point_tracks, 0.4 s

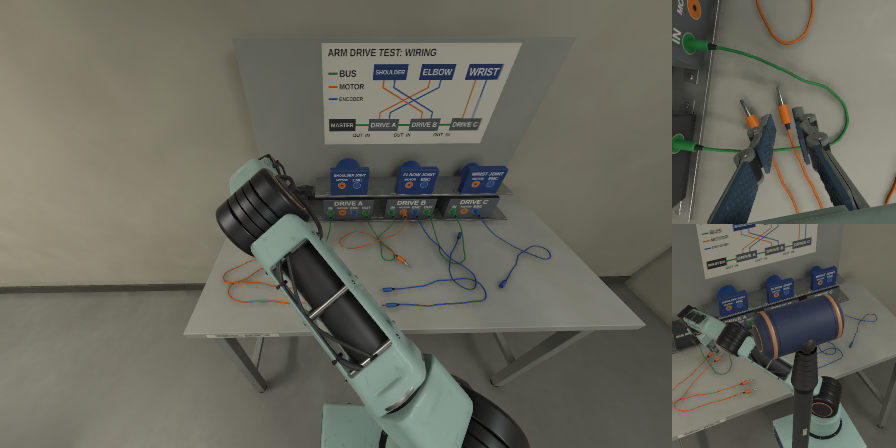R -106 28 834, 30 61 74, 41 61 -67, 25. Base. Camera 663, 0 -74 -67
0: (290.1, 208.7, 0.746)
1: (302.9, 227.1, 0.849)
2: (307.1, 235.1, 0.819)
base: (0.000, 0.000, 0.000)

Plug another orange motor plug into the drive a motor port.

0: (291.7, 214.8, 0.764)
1: (303.5, 231.7, 0.869)
2: (308.1, 240.4, 0.837)
